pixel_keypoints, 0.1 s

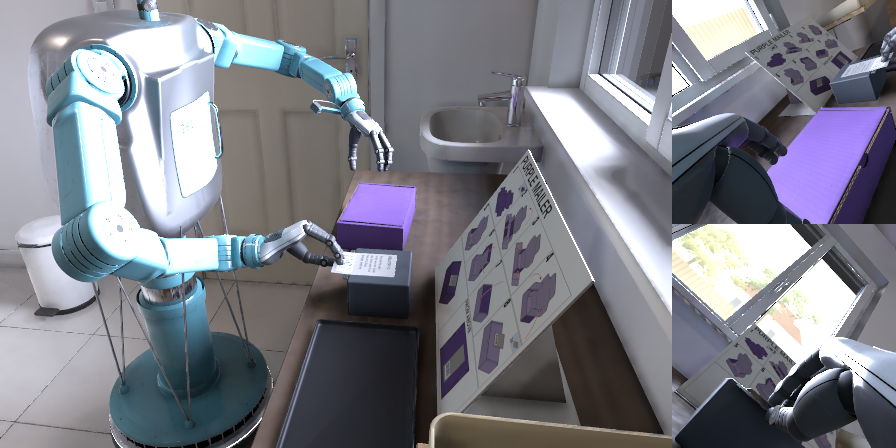R 0 65 972, 87 48 8, 46 -75 -49, 0, tips 15 40 124, 21 52 124, 4 53 126. L 76 -144 1281, 2 99 16, -70 -10 71, 82, tips 15 2 124, 21 -95 125, 4 -95 125. Base. Camera 586, -4 -89 -46

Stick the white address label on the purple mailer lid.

R440501499492555500499541497t501510496i500495498m500494497 L529338500t500500500i500500500m500500500 B500500500
